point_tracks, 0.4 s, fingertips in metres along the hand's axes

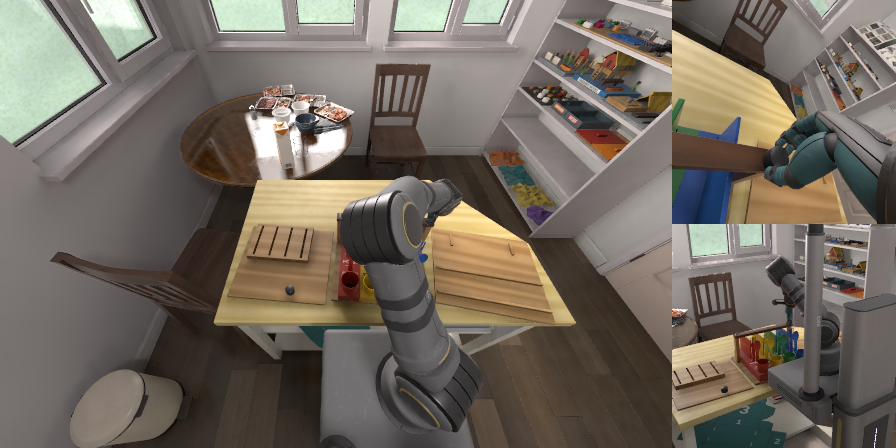R 301 -19 755, -1 62 79, 61 -62 49, 25, tips 11 20 104, 18 58 105, 3 57 105. Base. Head 0 52. Camera 751, 0 -62 -78
0: (444.1, 189.1, 0.661)
1: (427.2, 221.3, 0.744)
2: (433.2, 212.6, 0.767)
3 thumb: (0.011, 0.020, 0.104)
4 index: (0.018, 0.058, 0.105)
5 middle: (0.003, 0.057, 0.105)
base: (0.000, 0.000, 0.000)
head: (0.002, 0.899)

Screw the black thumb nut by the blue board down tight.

0: (443.7, 189.0, 0.663)
1: (429.7, 223.5, 0.739)
2: (430.6, 210.9, 0.772)
3 thumb: (0.012, 0.015, 0.104)
4 index: (0.018, 0.061, 0.105)
5 middle: (0.003, 0.063, 0.105)
